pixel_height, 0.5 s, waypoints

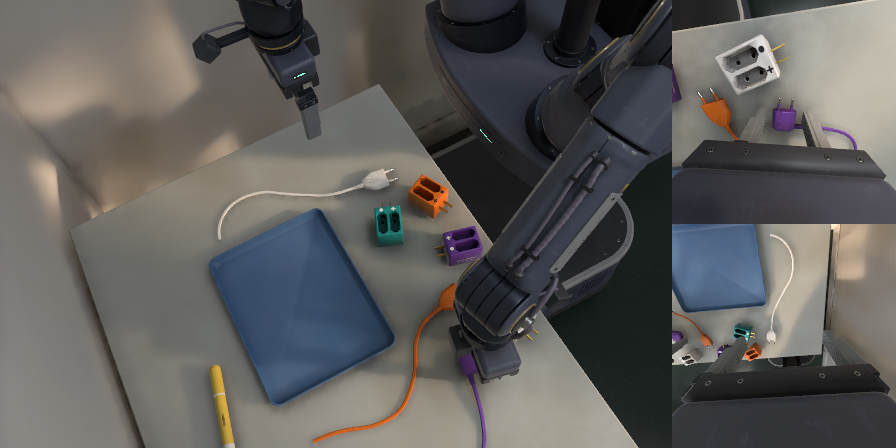R -131 730 585, 0 100 0, -45 0 89, 110. L 107 932 279, 1 100 0, 25 0 -97, 52. Camera 955, -9 88 47, 100 10 0

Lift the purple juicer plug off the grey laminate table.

R293098225500500500500 L479357013500500500500
